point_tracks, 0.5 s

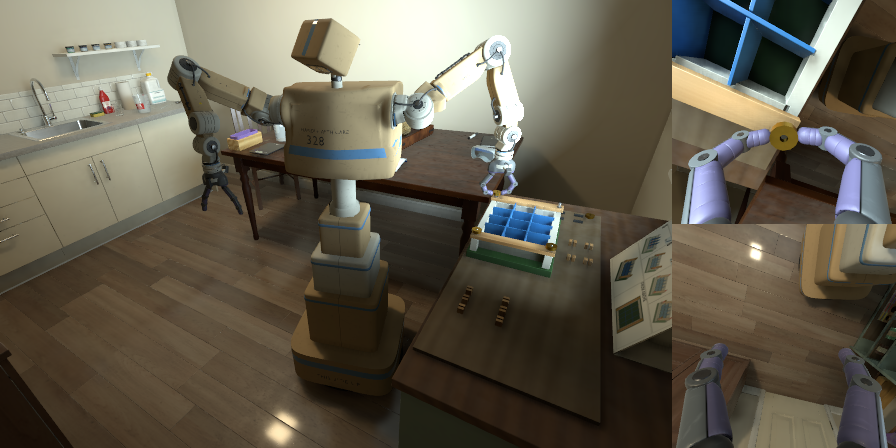R -408 -53 1286, 6 87 50, 96 9 -28, 126, tips 0 -74 146, 0 74 147. L 608 -110 1362, 6 87 49, -100 1 9, 26, tips 0 22 130, 0 -21 131. Base. Camera 713, -6 -87 -49
0: (213.5, 177.1, 1.227)
1: (203.7, 206.6, 1.307)
2: (239.1, 209.9, 1.266)
3: (0.000, -0.074, 0.146)
4: (0.000, 0.074, 0.147)
10: (500.7, 164.0, 1.302)
11: (489.0, 194.2, 1.364)
12: (501.7, 193.9, 1.359)
13: (0.000, 0.022, 0.130)
14: (0.000, -0.021, 0.131)
base: (0.000, 0.000, 0.000)

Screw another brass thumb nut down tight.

0: (213.6, 177.0, 1.227)
1: (203.8, 206.6, 1.306)
2: (239.2, 209.9, 1.266)
10: (500.6, 164.1, 1.303)
11: (491.5, 193.5, 1.369)
12: (499.2, 194.9, 1.355)
13: (0.000, 0.009, 0.123)
14: (0.000, 0.001, 0.120)
